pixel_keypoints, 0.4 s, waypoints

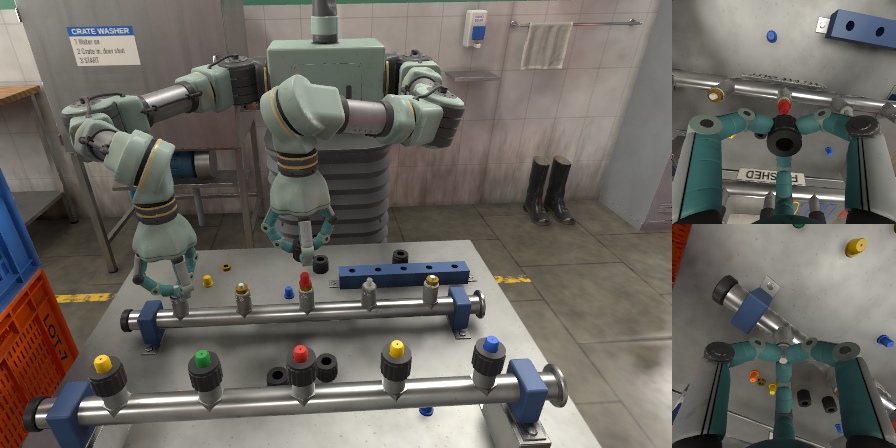R -271 118 726, 2 87 49, 98 -12 17, 5, tips 0 -11 132, 9 5 132, -9 5 133. L -54 50 699, 2 87 49, 75 -33 57, 29, tips 0 23 131, 19 -10 132, -19 -11 131. Base. Camera 549, -1 -87 -49

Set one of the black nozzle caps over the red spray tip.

R327511500334603499352600501t500497500i503502500m497501500 L465487537476573527461585540t500494497i491505495m509506495
